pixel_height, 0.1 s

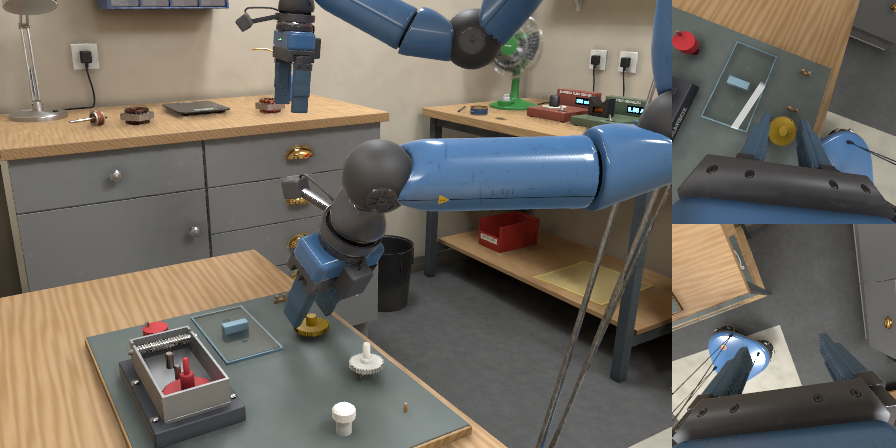R -83 160 1188, -8 100 0, -36 -3 93, 94. L -34 352 735, -34 85 41, 77 0 64, 38. Base. Camera 400, 0 31 95, 100 1 0

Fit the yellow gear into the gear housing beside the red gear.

R290100240 L309308044500500500500 B500500500
